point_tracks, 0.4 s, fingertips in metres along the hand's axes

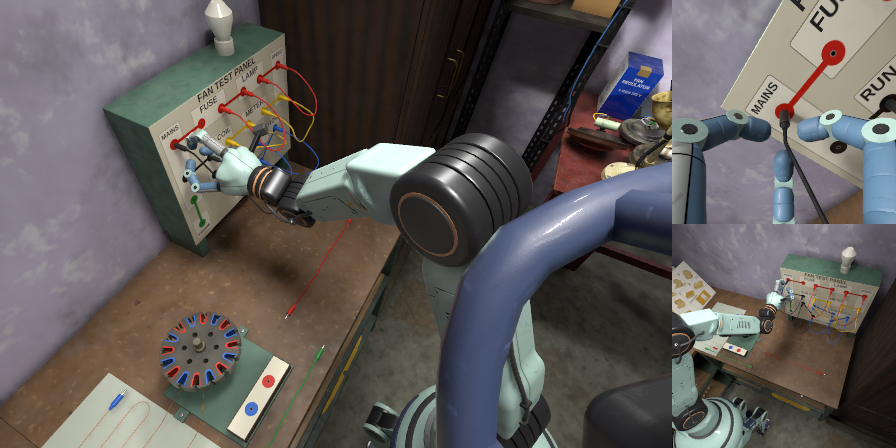R -278 -140 727, -88 -39 25, -1 55 83, 26, tips 0 -21 133, 18 11 132, -18 10 133. Base. Camera 852, 5 -63 -77
0: (242.5, 173.3, 0.696)
1: (188.1, 142.4, 0.707)
2: (195.5, 159.3, 0.746)
3 thumb: (0.000, -0.021, 0.133)
4 index: (0.018, 0.011, 0.132)
5 middle: (-0.018, 0.010, 0.133)
base: (0.000, 0.000, 0.000)

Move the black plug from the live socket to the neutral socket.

0: (230.1, 168.6, 0.705)
1: (176.6, 137.9, 0.716)
2: (184.3, 154.7, 0.754)
3 thumb: (0.000, -0.020, 0.132)
4 index: (0.018, 0.011, 0.133)
